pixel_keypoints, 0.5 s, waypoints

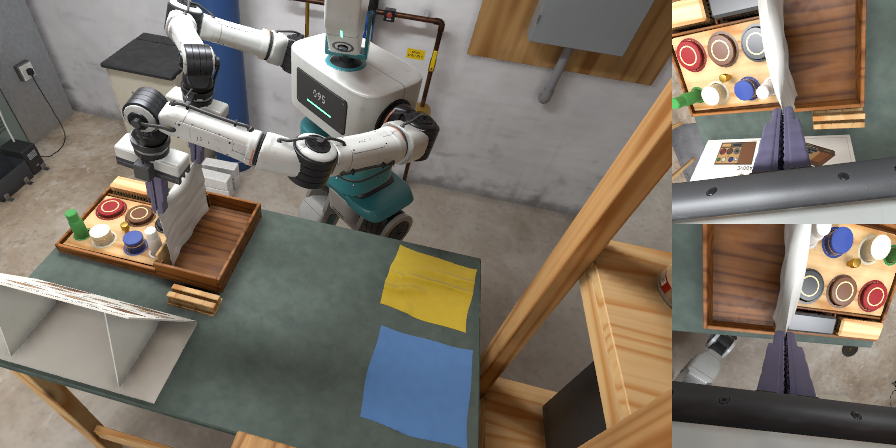R -345 -168 1062, -23 66 72, -95 -32 -1, 3. L -388 -41 938, -22 61 76, 95 32 2, 3. Base. Camera 898, 7 -68 -73

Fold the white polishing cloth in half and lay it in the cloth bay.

R372351513378413512366407512 L331427514342486513329480513 B500500500
